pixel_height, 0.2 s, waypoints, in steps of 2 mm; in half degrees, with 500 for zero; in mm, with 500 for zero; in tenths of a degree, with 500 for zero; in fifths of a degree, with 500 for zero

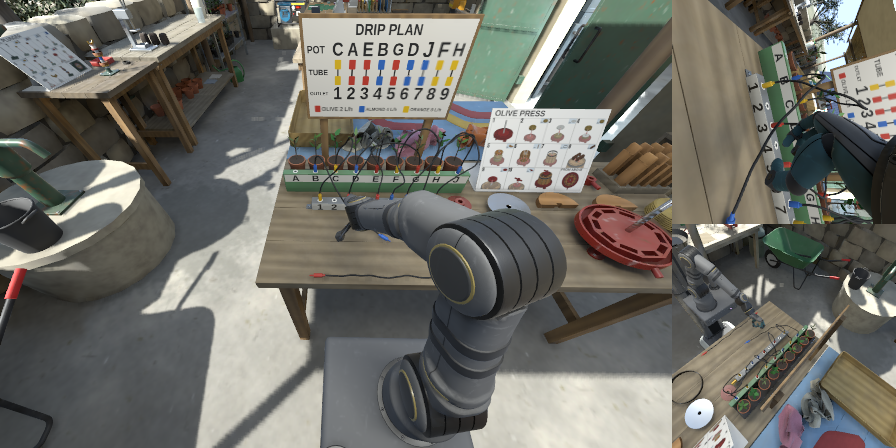R 68 544 497, 33 90 28, -39 -14 91, 12, tips 14 22 91, 15 56 92, 5 37 62. Base. Head 1 50. Camera 1490, 0 77 64, 100 0 0

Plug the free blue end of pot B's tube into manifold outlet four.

R372220465494530525501t500500500i500500500m500500500 B500500500
